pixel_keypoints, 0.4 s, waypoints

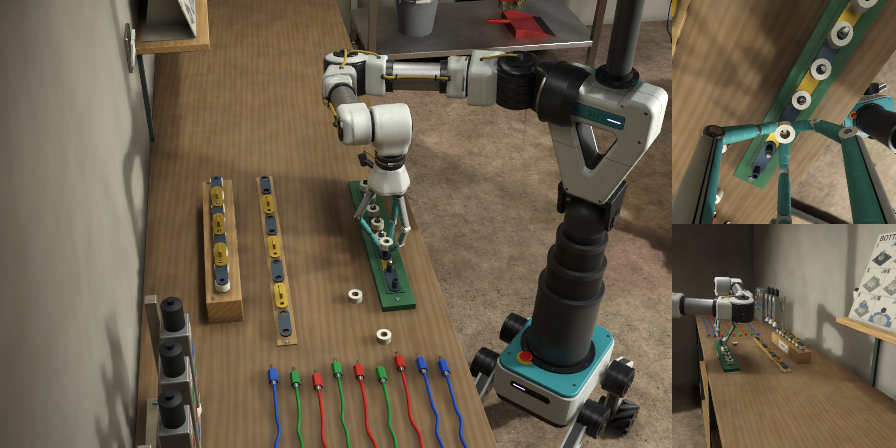R 106 39 1787, 0 79 61, 99 -9 11, 22, tips 0 -17 198, 16 9 199, -15 9 199. Base. Camera 1185, 0 -79 -61

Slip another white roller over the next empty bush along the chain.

R551465504542533504554531503t500509497i485492495m515495495 B500500500
